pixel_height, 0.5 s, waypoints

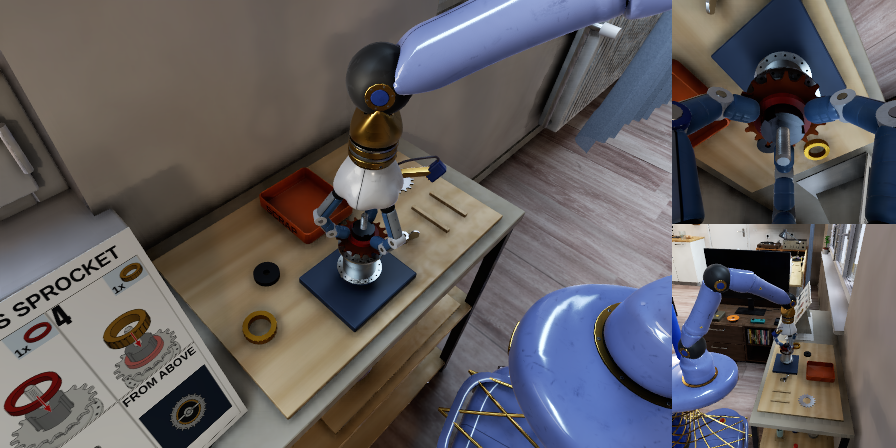R 51 504 427, -1 100 -1, -36 -1 -93, 40, tips 0 -30 132, 24 13 133, -23 14 132. Camera 635, 2 75 66, 100 -2 0

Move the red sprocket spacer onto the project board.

R363217169501499501484t500503499i492496496m508496496
